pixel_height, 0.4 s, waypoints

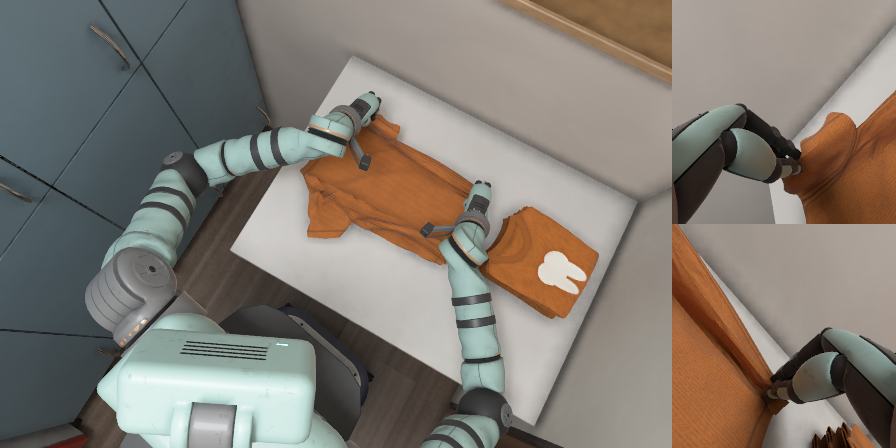R 297 1114 331, 20 92 34, 40 -40 83, 0, tips 11 31 106, 14 43 106, 4 41 105. L 70 1054 483, 12 97 21, -55 24 -80, 0, tips 12 -31 105, 19 -41 105, 3 -40 105. Base. Camera 1146, 0 97 23, 100 0 0

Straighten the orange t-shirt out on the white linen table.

R473197030508500496500t503523492i502488495m500495497 L360130088497500502500t503480492i497513494m500505497 B500500500
